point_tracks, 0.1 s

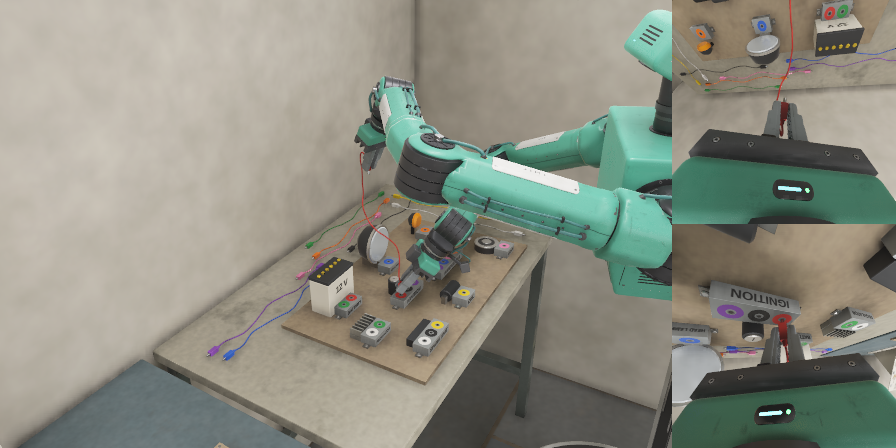R 167 160 1474, -56 73 38, -1 46 -89, 11. L 82 -147 1412, -22 65 72, -79 32 -53, 11. Base. Camera 1740, -6 -89 -46
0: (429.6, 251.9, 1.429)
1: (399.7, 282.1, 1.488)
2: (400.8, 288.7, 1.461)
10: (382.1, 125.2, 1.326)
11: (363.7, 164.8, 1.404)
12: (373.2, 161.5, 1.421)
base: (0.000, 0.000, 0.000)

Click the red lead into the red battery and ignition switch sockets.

0: (429.9, 254.2, 1.431)
1: (400.0, 285.4, 1.485)
2: (400.8, 289.7, 1.468)
10: (382.1, 125.2, 1.326)
11: (365.4, 164.3, 1.407)
12: (371.6, 162.1, 1.418)
